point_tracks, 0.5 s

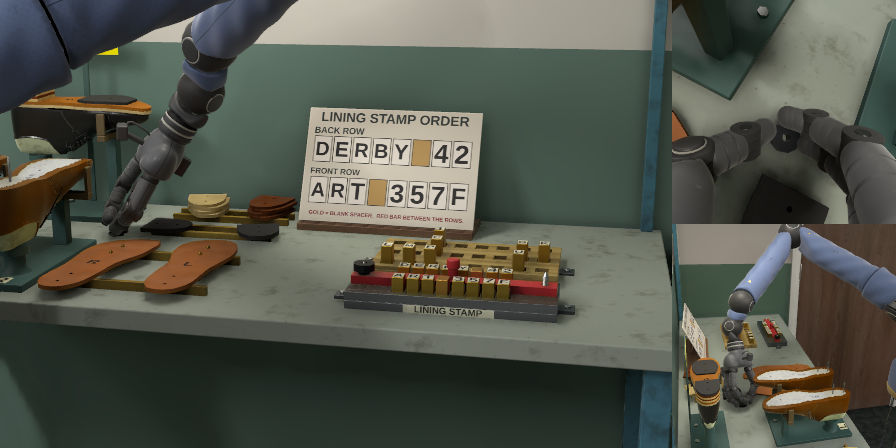R -364 -6 1868, -56 79 26, -17 -41 90, 10, tips 0 -19 175, 15 3 175, -15 24 178. Base. Camera 1294, -1 -97 -25
0: (154.1, 161.6, 1.837)
1: (116.9, 223.1, 1.854)
2: (117.0, 215.8, 1.881)
3: (0.000, -0.019, 0.175)
4: (0.015, 0.003, 0.175)
5: (-0.015, 0.024, 0.178)
base: (0.000, 0.000, 0.000)

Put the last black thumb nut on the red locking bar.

0: (154.0, 157.7, 1.835)
1: (116.8, 218.1, 1.857)
2: (116.9, 213.2, 1.875)
3: (0.000, -0.010, 0.172)
4: (0.015, 0.002, 0.174)
5: (-0.015, 0.010, 0.175)
